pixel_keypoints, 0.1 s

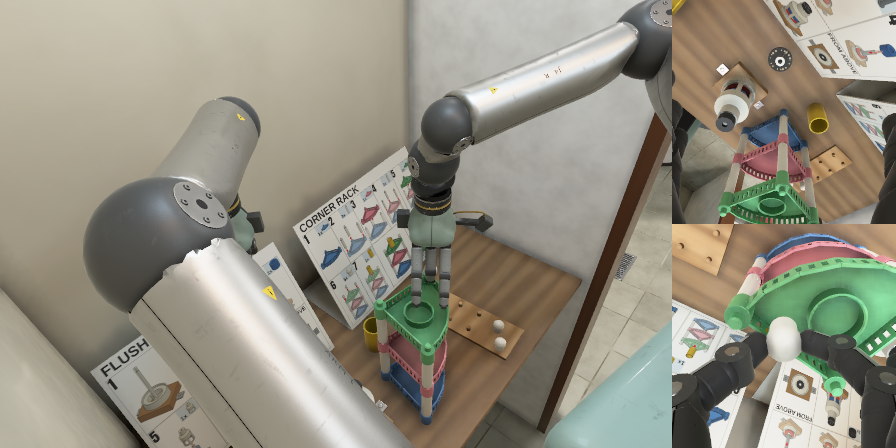R 174 80 820, 12 76 64, -17 65 -74, 17, tips 0 -18 144, 23 78 145, 0 16 145, -23 78 145. L -152 91 760, 12 76 64, -3 -64 77, 126, tips 0 76 145, 23 -74 147, 0 -74 147, -23 -74 147. Base. Camera 916, -12 -76 -64

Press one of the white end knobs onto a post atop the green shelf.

R566502487568568482568582495t500526487i500501500m500462478r500501500 L391498500 B500500500
